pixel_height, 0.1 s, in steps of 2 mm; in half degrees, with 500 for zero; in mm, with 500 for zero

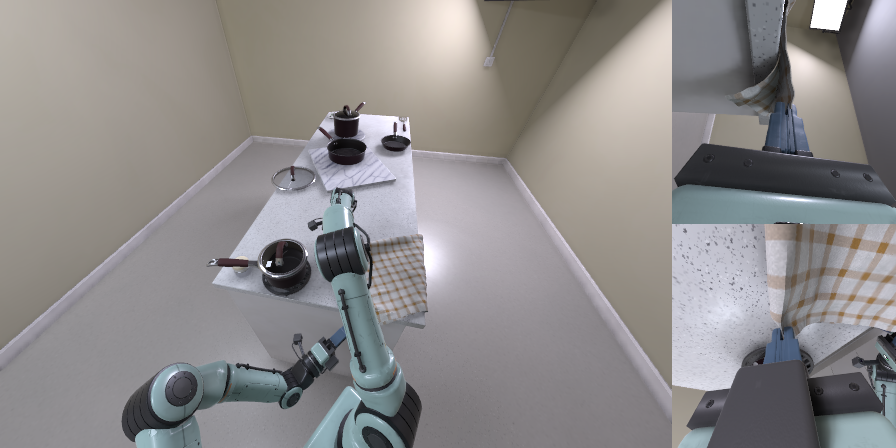R -20 646 528, -18 98 -12, 54 0 -84, 3. L 36 712 273, 74 -9 66, -2 -99 -11, 2. Camera 1623, 0 69 72, 100 0 0

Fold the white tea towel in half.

R331252491500500500502 L347331455501500499498
